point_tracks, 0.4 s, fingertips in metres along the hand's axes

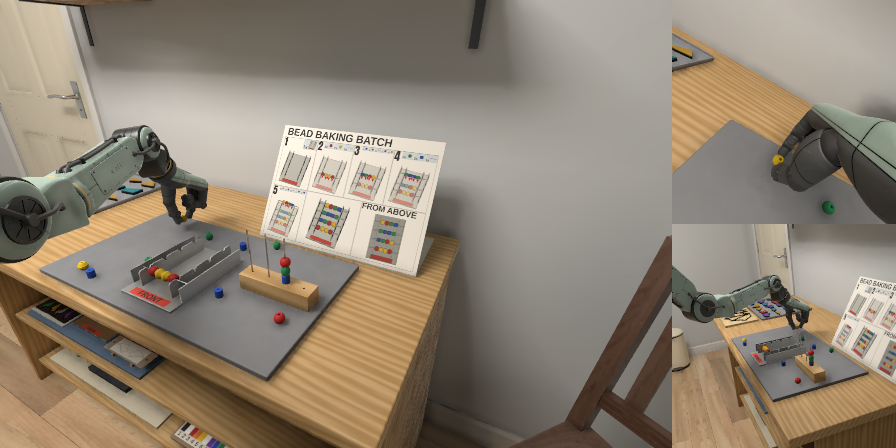R -405 -24 935, -16 84 51, 46 -40 80, 6, tips 20 37 149, 21 72 150, 8 53 82, -13 48 73. Base. Camera 1208, 1 -89 -45
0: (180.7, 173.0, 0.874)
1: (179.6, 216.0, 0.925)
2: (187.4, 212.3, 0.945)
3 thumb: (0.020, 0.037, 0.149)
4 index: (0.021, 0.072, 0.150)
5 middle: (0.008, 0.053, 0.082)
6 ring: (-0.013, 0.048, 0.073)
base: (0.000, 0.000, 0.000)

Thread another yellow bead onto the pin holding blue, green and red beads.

0: (194.0, 163.4, 0.806)
1: (193.0, 210.0, 0.859)
2: (199.2, 207.0, 0.875)
3 thumb: (0.020, 0.043, 0.147)
4 index: (0.022, 0.067, 0.149)
5 middle: (0.008, 0.053, 0.081)
6 ring: (-0.013, 0.049, 0.072)
